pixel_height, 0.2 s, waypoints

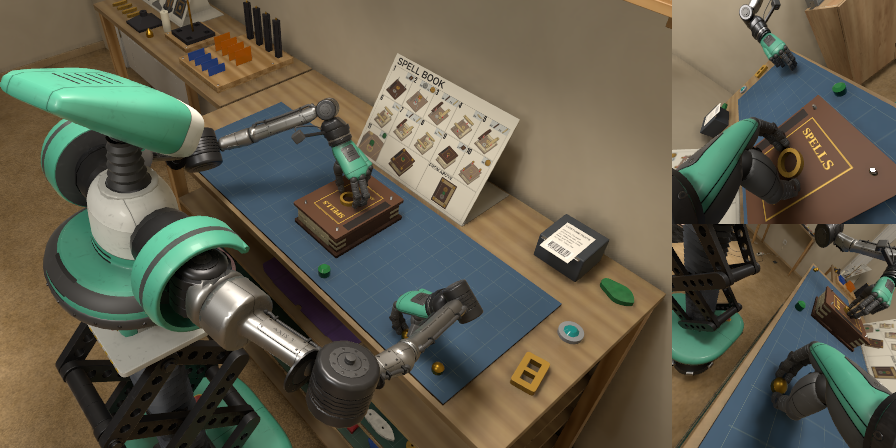R 152 1058 759, 0 100 0, -64 0 77, 19, tips 15 28 124, 24 63 125, 6 62 125, -10 43 56, -22 41 51. L 33 990 1123, 1 100 0, -60 1 80, 51, tips 14 -13 124, 23 -79 125, 7 -80 126, -10 -43 58, -22 -41 53. Base. Camera 1081, 0 70 72, 100 0 0

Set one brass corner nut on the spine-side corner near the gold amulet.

R407332023500500500485t500507498i499496499m500497499r500500500l500500500 L349195091500500500501t501500500i500499500m499499500r500502503l501501503 B500500500
